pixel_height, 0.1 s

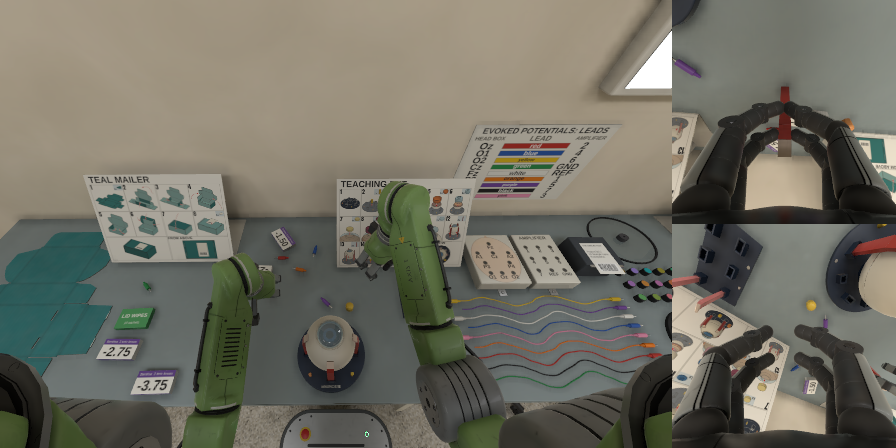R 103 595 358, -8 99 9, -80 -1 -60, 23, tips 19 -19 147, 18 20 147, -18 20 147, -18 -19 146. L -196 678 333, -3 93 37, -99 0 -10, 0, tips 18 6 146, 18 -7 146, -18 -12 147, -18 16 146. Base. Head 0 50. Camera 787, 0 77 64, 100 0 0

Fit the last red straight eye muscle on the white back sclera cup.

R378262191500499500501t500500500i500499500m500500500r500500500 L264285122500500500500t500498499i500504498m500506498r500494498 B500500500 E499500
